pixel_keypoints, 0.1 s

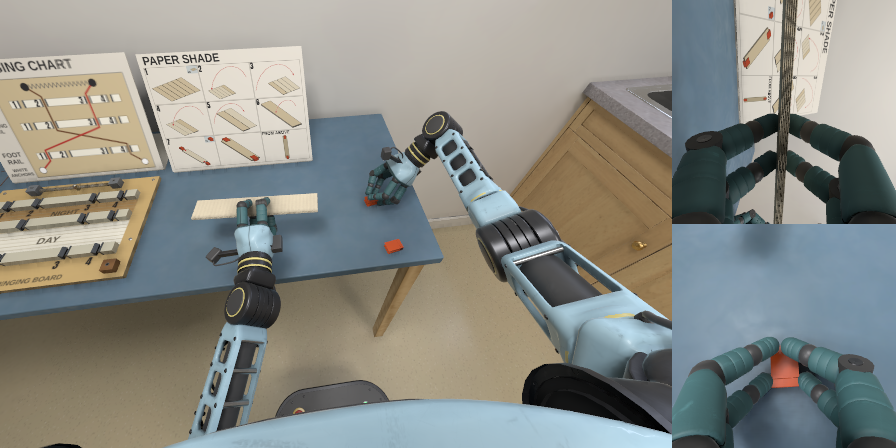R 103 -77 700, -61 59 53, -27 -78 56, 1, tips 19 -11 129, 19 5 127, -19 20 131, -19 -18 130. L -165 -43 555, -13 -80 58, -7 -58 -81, 0, tips 19 6 126, 19 -10 126, -19 -11 126, -19 4 127. Base. Camera 1406, 0 -59 -81

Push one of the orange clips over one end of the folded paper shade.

R574396465539448471538443465t500501499i500499499m500486495r500512496 L420541501t500484491i500527481m500531474r500477485 B500500500
